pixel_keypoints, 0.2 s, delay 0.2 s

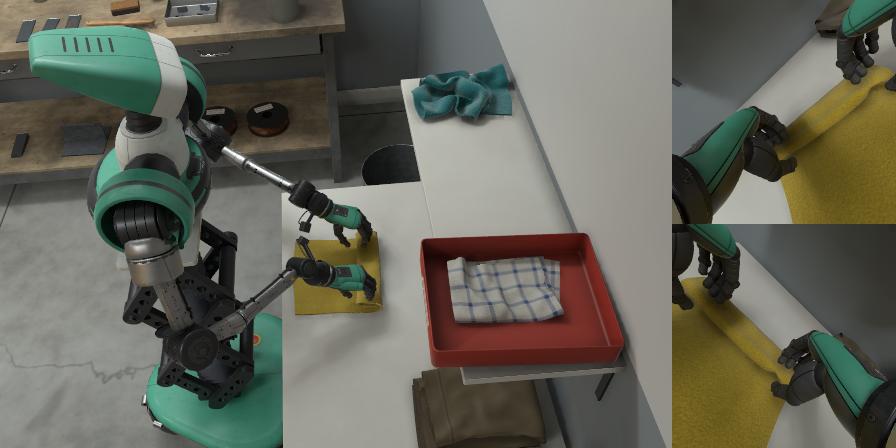R 57 180 1748, 24 61 75, 94 -34 -2, 30, tips 15 24 124, 21 69 125, 4 69 126, -13 69 121, -28 71 109. L 54 54 1860, 24 68 69, -96 7 27, 30, tips 15 -24 124, 21 -69 125, 4 -69 125, -12 -69 122, -27 -71 110. Base. Camera 2241, -6 -67 -74

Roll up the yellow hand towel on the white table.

R513559498513601498528594499t500501500i500500500m500500500r500500500l500500500 L510481498510526498526526499t500500500i500500500m500500500r500501500l500500500 B500500500
